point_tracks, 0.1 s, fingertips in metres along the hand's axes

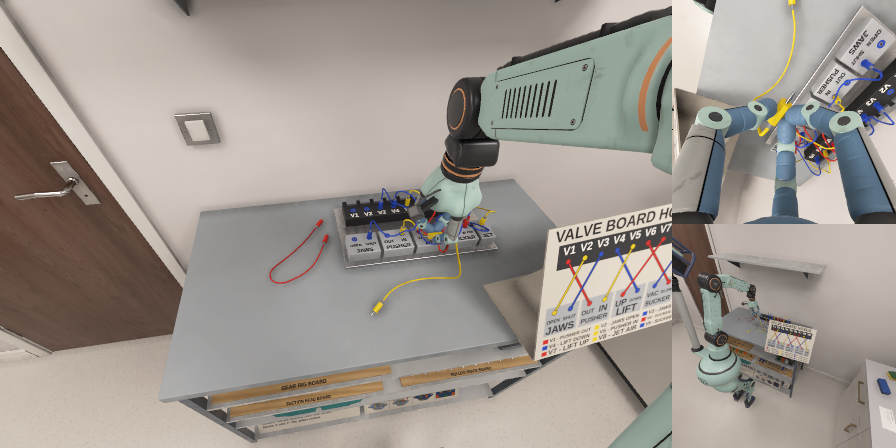R 191 14 560, 1 64 77, -14 -76 63, 6, tips 0 -16 146, 6 7 143, -6 6 143. Base. Camera 1523, 0 -68 -74
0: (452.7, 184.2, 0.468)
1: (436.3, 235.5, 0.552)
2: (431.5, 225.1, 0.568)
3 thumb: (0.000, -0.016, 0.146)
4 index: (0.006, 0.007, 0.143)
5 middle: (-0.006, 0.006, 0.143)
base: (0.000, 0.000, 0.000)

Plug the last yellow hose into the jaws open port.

0: (445.3, 203.0, 0.515)
1: (431.0, 245.7, 0.603)
2: (427.8, 238.0, 0.615)
3 thumb: (0.000, -0.001, 0.139)
4 index: (-0.005, -0.004, 0.134)
5 middle: (0.006, -0.004, 0.134)
